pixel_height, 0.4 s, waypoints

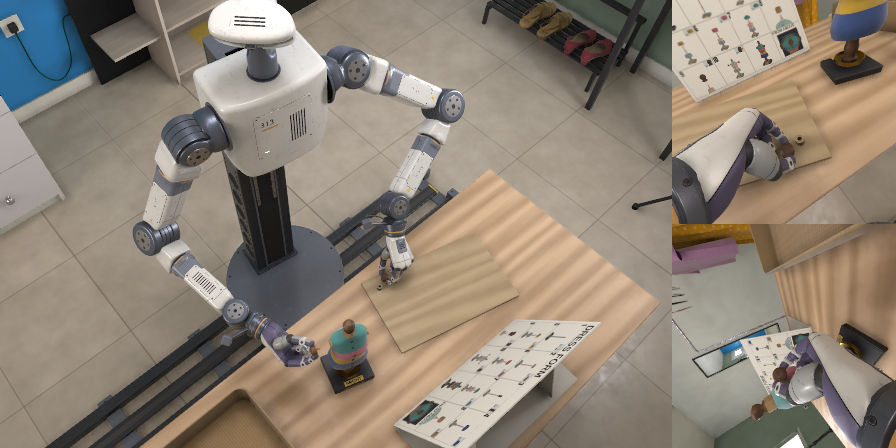R -62 1448 563, 86 -48 -15, 29 72 -64, 9, tips 14 31 124, 15 64 125, 7 46 62, -10 43 56, -22 41 51. L 145 1641 870, -31 93 -20, -53 0 85, 8, tips 15 -32 124, 16 -65 125, 7 -44 70, -10 -40 62, -21 -40 56. Base. Camera 1673, 0 84 54, 100 0 0

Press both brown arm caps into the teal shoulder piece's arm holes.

R310349226500500500491t503519495i503482494m500500500r500500500l500500500 L385273046500500501492t502483494i502517495m500500496r500500496l500500498 B500500500
